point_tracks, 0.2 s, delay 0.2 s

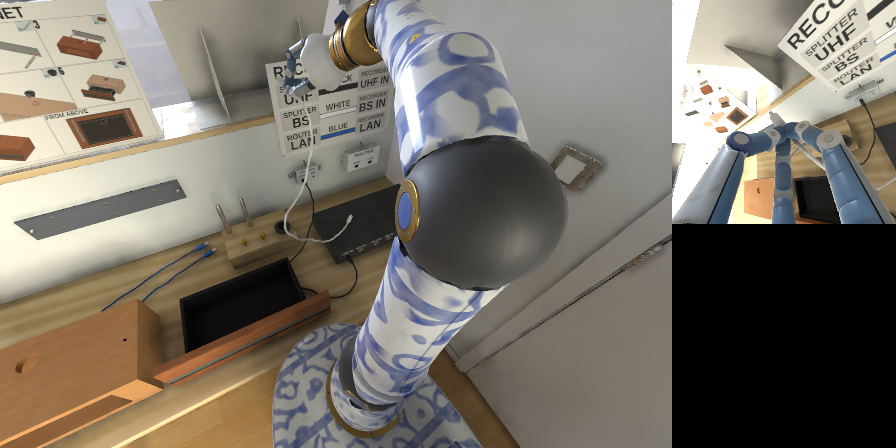R -92 -291 540, -68 -6 73, 44 76 48, 0, tips 0 -3 144, 8 3 146, -8 3 146. Base. Camera 1524, 0 -66 -75
0: (328.8, 58.5, 0.453)
1: (287.6, 76.5, 0.535)
2: (292.6, 86.4, 0.545)
3: (0.000, -0.003, 0.144)
4: (0.008, 0.003, 0.146)
5: (-0.008, 0.003, 0.146)
base: (0.000, 0.000, 0.000)

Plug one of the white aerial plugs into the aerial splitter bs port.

0: (305.5, 98.4, 0.507)
1: (262.5, 113.2, 0.576)
2: (280.8, 136.1, 0.602)
3: (0.000, 0.022, 0.125)
4: (-0.026, -0.015, 0.113)
5: (0.027, -0.015, 0.112)
